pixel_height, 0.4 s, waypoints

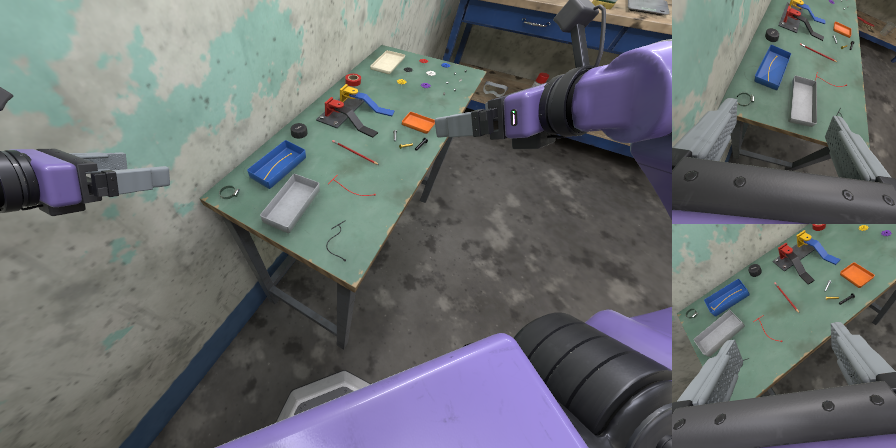R 208 254 381, -38 60 70, 89 2 45, 94. L -306 297 314, 43 56 71, 89 -12 -44, 94. Camera 558, 0 82 58, 100 0 0

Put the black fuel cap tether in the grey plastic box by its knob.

L147171256499497500500
